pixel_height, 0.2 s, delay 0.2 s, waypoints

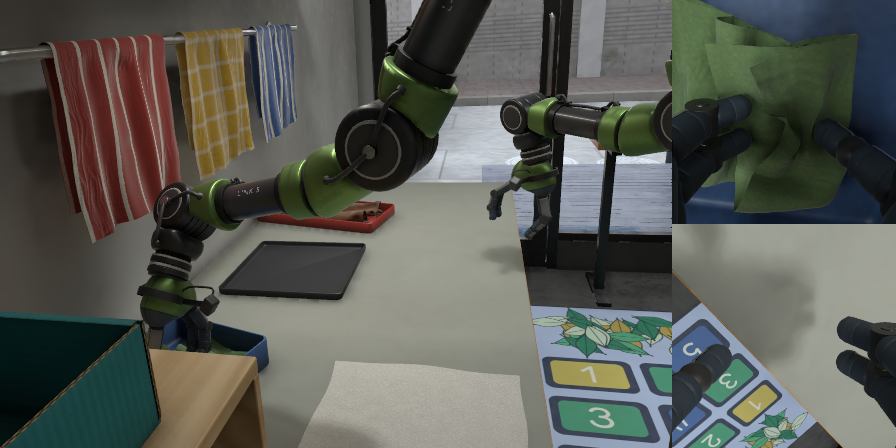R 353 435 1188, -28 93 25, -69 -37 62, 65, tips 0 -42 145, 12 41 147, -12 41 147. L -268 483 774, 2 100 3, -47 4 -88, 39, tips 0 28 145, 12 -28 147, -12 -28 147. Base. Camera 515, -2 33 94, 100 6 0

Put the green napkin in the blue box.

R512221080500500500501t500500500i500500500m500500500 L182366027500500500486t500492498i500507499m500506499 B500500500
